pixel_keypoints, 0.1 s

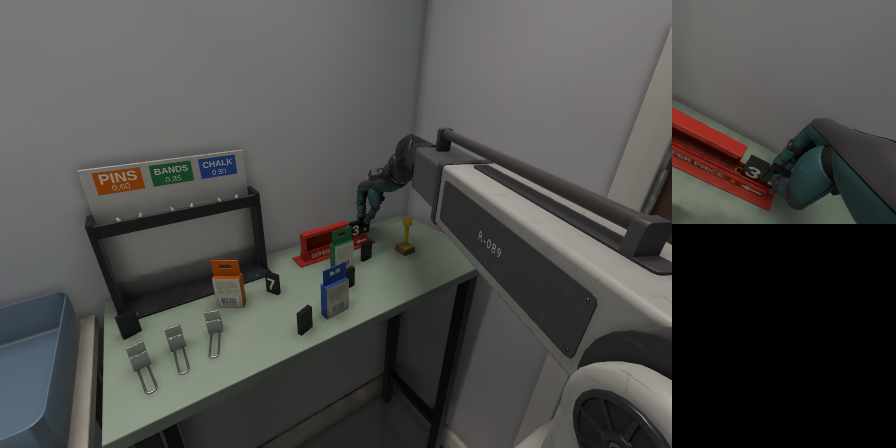R 75 -18 853, -16 90 41, -45 -44 78, 5, tips 15 35 121, 23 55 121, 7 57 122, -8 28 64, -17 31 57. Base. Camera 424, -1 -90 -43

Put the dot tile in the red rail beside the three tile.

R533426495526493499522489492t501513495i499494498m499495498r500500498l501499502
